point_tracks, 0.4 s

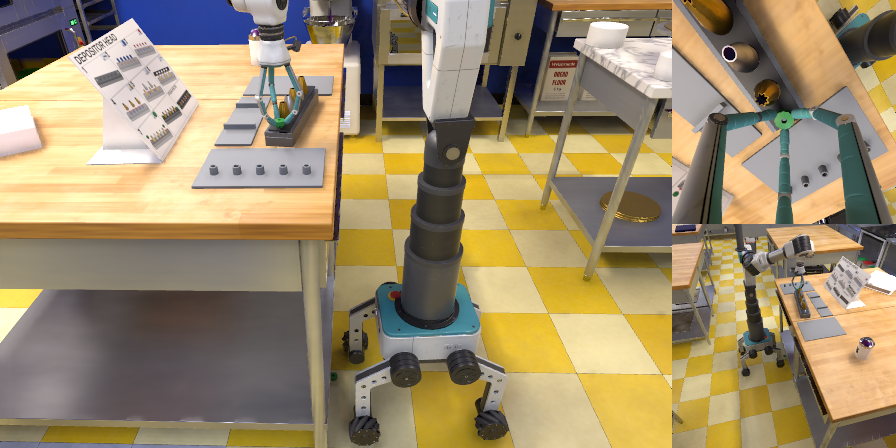R -149 -274 1244, 2 83 56, 32 53 -79, 27, tips 0 -19 199, 17 10 199, -17 11 199. Base. Camera 1438, -2 -83 -56
0: (274.1, 72.3, 1.177)
1: (276.1, 115.3, 1.262)
2: (280.2, 121.6, 1.226)
3: (0.000, -0.019, 0.199)
4: (0.017, 0.010, 0.199)
5: (-0.017, 0.011, 0.199)
base: (0.000, 0.000, 0.000)

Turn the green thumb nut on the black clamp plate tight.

0: (274.2, 72.2, 1.176)
1: (269.3, 117.0, 1.253)
2: (287.7, 119.7, 1.235)
3: (0.000, -0.023, 0.199)
4: (0.020, 0.012, 0.199)
5: (-0.020, 0.012, 0.199)
